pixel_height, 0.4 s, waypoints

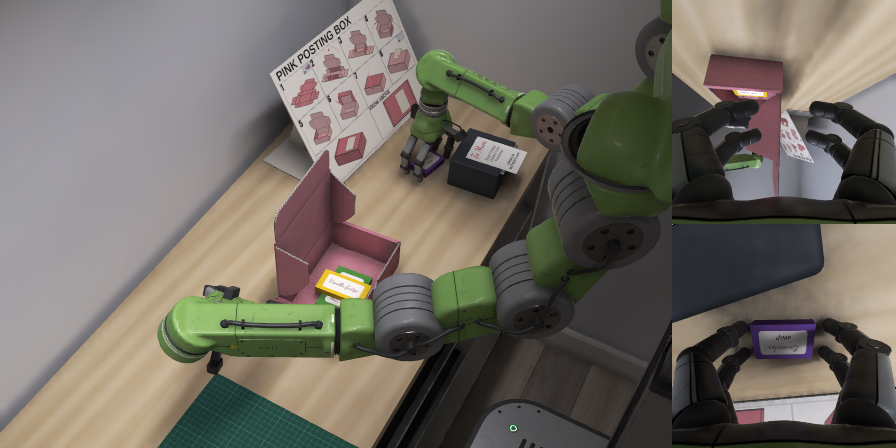R 201 1272 1350, 0 100 0, -67 0 -74, 81, tips 18 -47 146, 18 50 147, -18 50 147, -18 -51 147. L -149 1137 839, 24 71 67, -94 0 34, 50, tips 18 33 132, 18 -33 132, -18 -33 132, -18 33 132. Base. Camera 1287, 0 74 67, 100 0 0

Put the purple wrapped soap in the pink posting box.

R427160015500500500471t500509494i500490496m500490497r500510496 L251308151500500500501t500500500i500500500m500500501r500500500 B500500500
